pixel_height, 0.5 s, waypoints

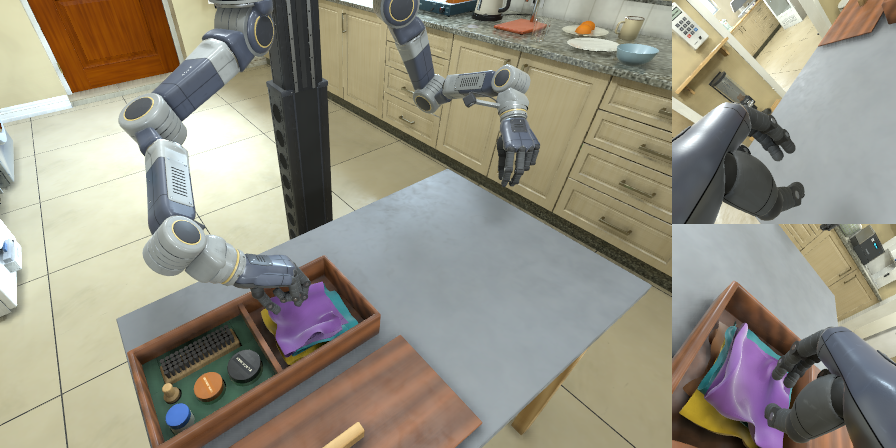R -109 557 435, 20 97 -11, 87 -13 47, 25, tips 15 27 124, 23 66 126, 6 66 125, -10 40 66, -21 39 59. L 396 513 764, -1 97 -26, 5 26 97, 31, tips 15 -24 124, 24 -70 125, 6 -70 125, -10 -40 66, -21 -39 59. Base. Camera 654, -2 65 76, 100 3 0

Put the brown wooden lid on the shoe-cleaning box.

R291285130501532505501t500500500i500499500m500500500r500500500l500500500 L504176142500500500499t500500500i500500500r500500500l500500499 B500500500
